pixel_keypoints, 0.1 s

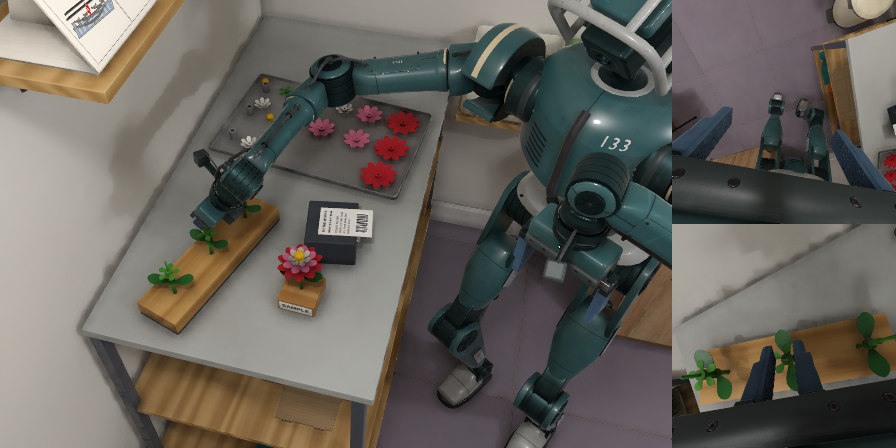R -265 -14 1382, -48 31 82, 52 -65 55, 21. L 309 89 969, 0 65 76, -69 -55 47, 110. Base. Camera 1197, 0 -65 -76

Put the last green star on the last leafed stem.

R391429494360476490380447500 L738512500 B500500500
